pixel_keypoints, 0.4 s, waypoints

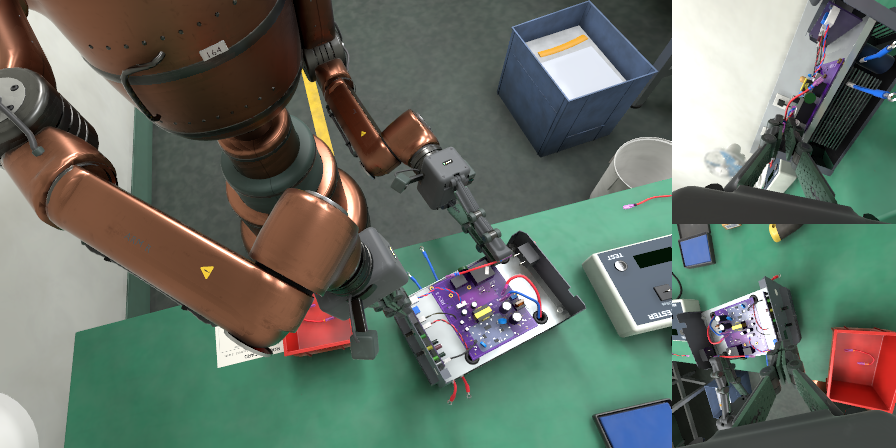R 91 118 568, 44 39 80, -82 55 18, 0. L 250 41 619, 43 78 -46, 4 49 87, 7. Camera 713, -17 -43 -89

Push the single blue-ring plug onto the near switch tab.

R536591533573618526559630527 L615455498656545494661536503
